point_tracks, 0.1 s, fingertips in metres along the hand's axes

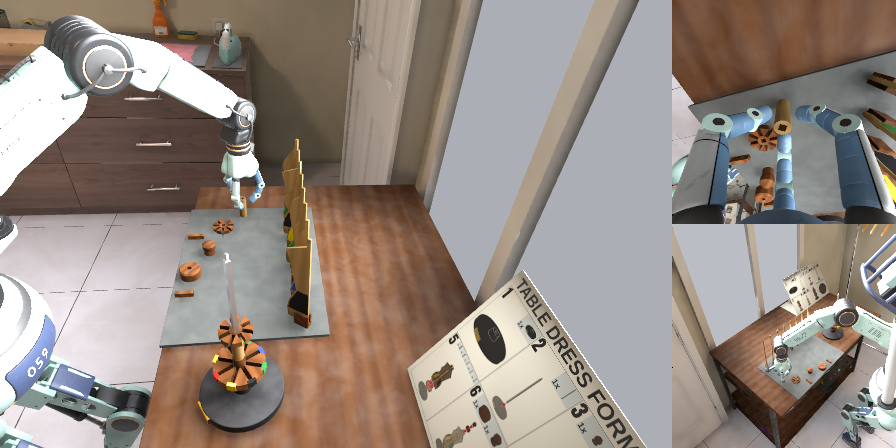R -256 -67 1137, -7 79 61, 79 41 -45, 32, tips 0 -24 146, 20 12 147, -20 12 146. Base. Camera 717, 7 -79 -61
0: (238.6, 159.8, 1.064)
1: (235.4, 194.8, 1.148)
2: (248.5, 202.1, 1.125)
3 thumb: (0.000, -0.024, 0.146)
4 index: (0.020, 0.012, 0.147)
5 middle: (-0.020, 0.012, 0.146)
base: (0.000, 0.000, 0.000)

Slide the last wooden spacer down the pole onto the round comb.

0: (238.5, 159.8, 1.063)
1: (236.4, 195.4, 1.146)
2: (247.3, 201.5, 1.127)
3 thumb: (0.000, -0.019, 0.146)
4 index: (0.017, 0.010, 0.146)
5 middle: (-0.017, 0.010, 0.146)
